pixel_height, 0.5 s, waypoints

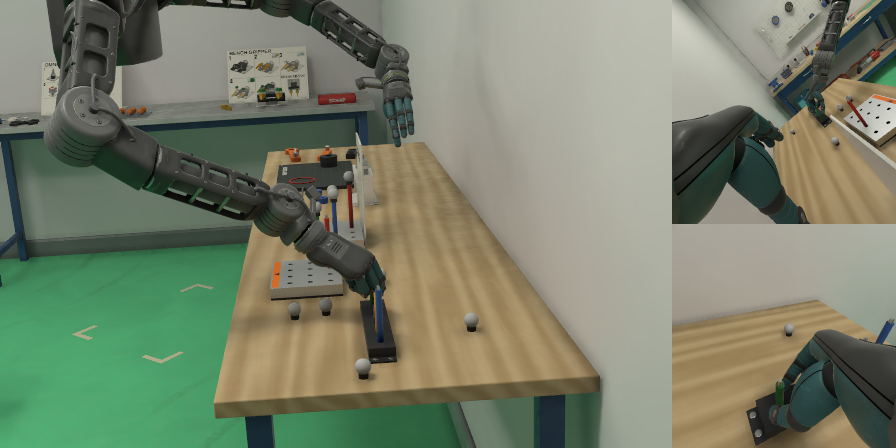R 29 535 1486, 32 86 39, 76 1 -65, 10, tips 15 29 124, 15 65 125, 6 43 74, -10 40 66. L 119 342 1937, 8 93 -35, 3 34 94, 96, tips 15 12 123, 21 -106 124, 4 -106 125, -13 -107 122. Camera 585, -2 27 96, 100 6 0

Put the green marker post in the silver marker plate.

R369289049500500500493t500504500i500494500m500500500r500500499 L397137243
